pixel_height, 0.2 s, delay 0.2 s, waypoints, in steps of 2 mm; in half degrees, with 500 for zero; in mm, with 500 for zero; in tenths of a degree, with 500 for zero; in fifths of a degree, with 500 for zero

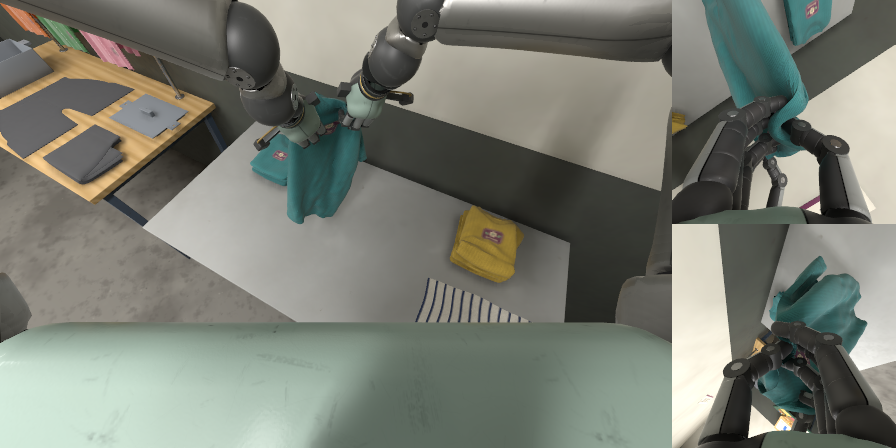R 36 376 520, -22 80 56, 1 57 -82, 0, tips 0 1 140, 23 -4 141, 0 16 149, -23 -1 143. L -66 376 477, 11 73 67, -55 -52 66, 2, tips 0 4 141, 23 -5 145, 0 -15 148, -23 -1 143. Base. Head 0 60. Camera 1646, 0 87 49, 100 0 0

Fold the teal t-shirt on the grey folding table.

R347110640509514502500t500513492i500500500m500478491r500498498 L301118640509514502498t500485492i500509495m500518493r500503498 B500500500 E500499
